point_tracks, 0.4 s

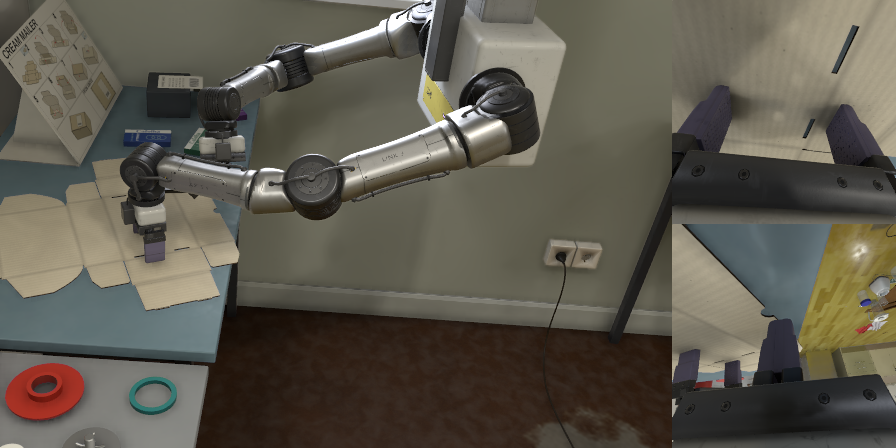R -242 -86 1693, 4 98 18, 98 -7 19, 0. L -377 34 1567, -10 82 57, 41 55 -73, 94. Base. Camera 965, 10 -82 -57
0: (219.9, 128.0, 1.670)
1: (218.8, 183.7, 1.691)
2: (228.1, 183.2, 1.694)
10: (145.3, 189.5, 1.499)
11: (154.4, 256.3, 1.525)
12: (141.2, 224.1, 1.608)
base: (0.000, 0.000, 0.000)

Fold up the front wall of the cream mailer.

0: (217.7, 135.3, 1.678)
1: (220.2, 191.0, 1.693)
2: (229.1, 189.7, 1.701)
10: (146.4, 192.7, 1.502)
11: (155.6, 259.3, 1.528)
12: (142.3, 227.2, 1.611)
